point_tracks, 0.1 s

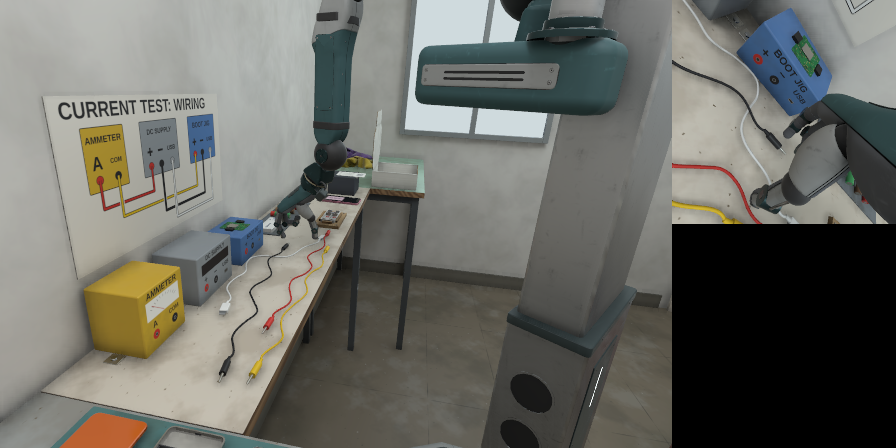R -98 27 1015, 13 87 48, -96 0 27, 49, tips 15 2 124, 15 89 124, 6 44 75. Base. Camera 412, 4 -94 -33
0: (288.2, 191.3, 0.957)
1: (309.7, 233.6, 1.005)
2: (284.5, 233.3, 1.024)
3: (0.015, 0.002, 0.124)
4: (0.015, 0.089, 0.124)
5: (0.006, 0.044, 0.075)
base: (0.000, 0.000, 0.000)

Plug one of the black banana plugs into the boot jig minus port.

0: (286.7, 191.5, 0.959)
1: (304.7, 233.4, 1.012)
2: (285.5, 232.9, 1.026)
3: (0.016, 0.015, 0.107)
4: (0.016, 0.077, 0.108)
